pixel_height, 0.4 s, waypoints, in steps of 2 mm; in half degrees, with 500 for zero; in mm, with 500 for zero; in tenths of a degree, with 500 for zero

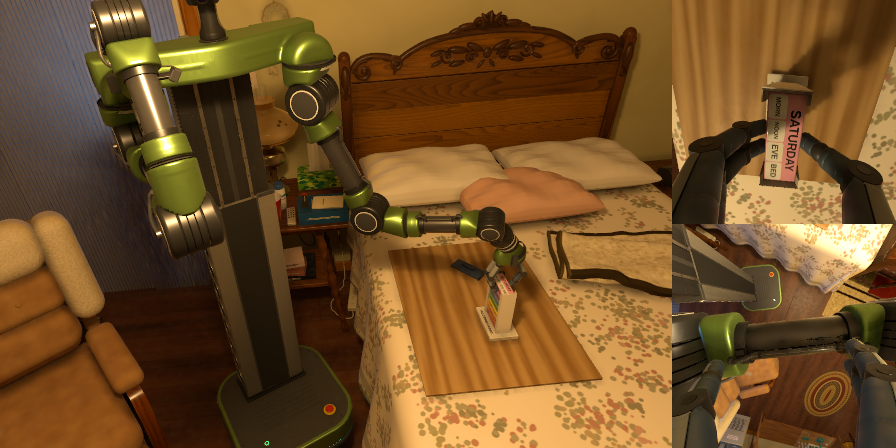R -388 346 867, 0 100 0, 49 0 -87, 126, tips 0 -75 146, 12 74 147, -12 74 147. L 440 961 1076, -3 100 1, 100 3 6, 30, tips 0 23 144, 12 -24 146, -12 -24 146. Base. Camera 1881, -4 55 83, 100 7 0

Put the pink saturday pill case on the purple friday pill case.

R151137767t500500500i500500500m500500500 L502283461500500500487t500501500i500499500m500499500 B500500500
